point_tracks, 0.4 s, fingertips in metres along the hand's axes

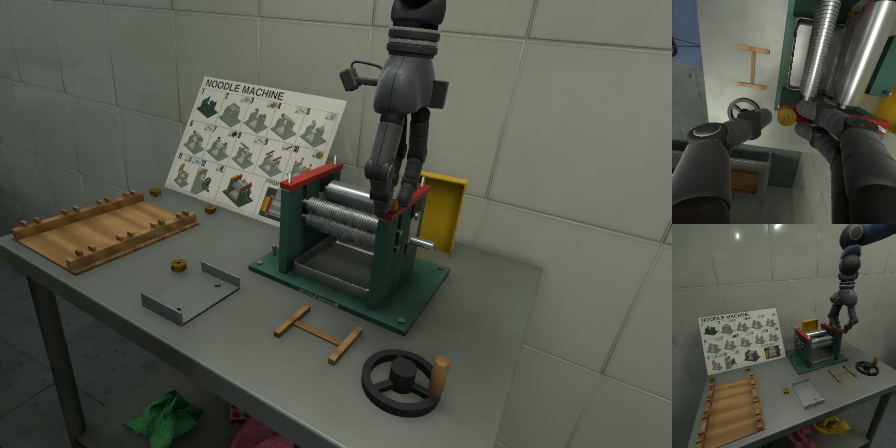R 73 -40 565, -9 91 41, 42 -34 84, 30, tips 0 -27 176, 15 25 178, -15 26 178. Camera 1193, 8 -91 -42
0: (402.4, 103.0, 0.516)
1: (382.4, 198.6, 0.544)
2: (394.0, 188.5, 0.586)
3 thumb: (0.000, -0.027, 0.176)
4 index: (0.015, 0.025, 0.178)
5 middle: (-0.015, 0.026, 0.178)

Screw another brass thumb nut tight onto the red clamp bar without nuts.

0: (384.7, 75.8, 0.509)
1: (369.3, 174.0, 0.538)
2: (374.6, 165.4, 0.578)
3 thumb: (0.000, -0.024, 0.176)
4 index: (0.015, 0.024, 0.178)
5 middle: (-0.015, 0.023, 0.177)
